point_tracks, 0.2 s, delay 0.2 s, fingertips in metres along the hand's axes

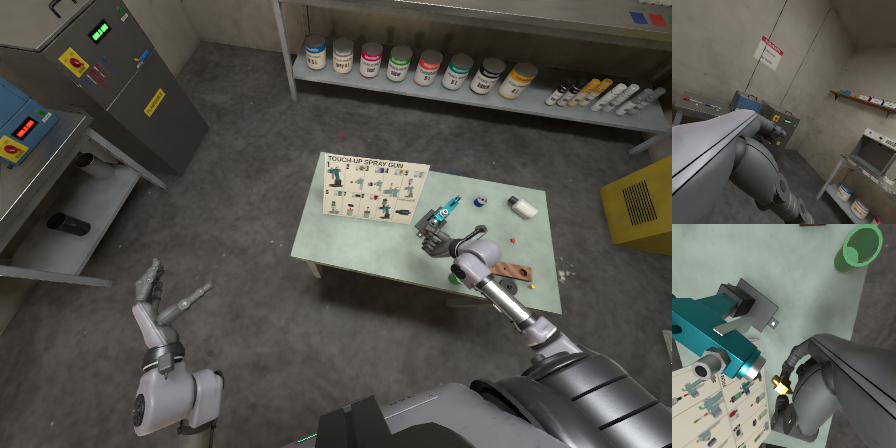R 316 23 817, -64 -56 53, 22 53 82, 9, tips 15 29 108, 22 60 110, 5 45 62, -12 43 56, -28 40 51. L -341 119 497, 25 -71 66, 91 40 8, 96, tips 15 12 123, 26 -105 124, 5 -106 125, -16 -106 122, -40 -102 103. Base. Head -18 69. Camera 958, 0 -36 -93
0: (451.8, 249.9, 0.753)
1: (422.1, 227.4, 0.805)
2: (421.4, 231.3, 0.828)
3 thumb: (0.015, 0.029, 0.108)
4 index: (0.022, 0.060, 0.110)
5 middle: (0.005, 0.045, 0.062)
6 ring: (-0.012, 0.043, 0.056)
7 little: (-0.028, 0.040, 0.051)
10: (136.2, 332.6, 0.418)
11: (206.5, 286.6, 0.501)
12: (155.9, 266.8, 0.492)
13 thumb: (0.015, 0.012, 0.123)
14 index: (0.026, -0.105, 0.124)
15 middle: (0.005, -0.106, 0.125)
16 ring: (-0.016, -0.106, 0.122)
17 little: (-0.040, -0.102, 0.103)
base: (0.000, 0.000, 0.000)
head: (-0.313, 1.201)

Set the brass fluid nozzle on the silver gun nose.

0: (453.1, 247.4, 0.757)
1: (423.7, 225.3, 0.812)
2: (423.4, 227.8, 0.829)
3 thumb: (0.016, 0.035, 0.106)
4 index: (0.021, 0.053, 0.107)
5 middle: (0.005, 0.045, 0.063)
10: (136.1, 332.6, 0.418)
11: (206.4, 286.6, 0.502)
12: (155.8, 266.8, 0.493)
head: (-0.311, 1.200)
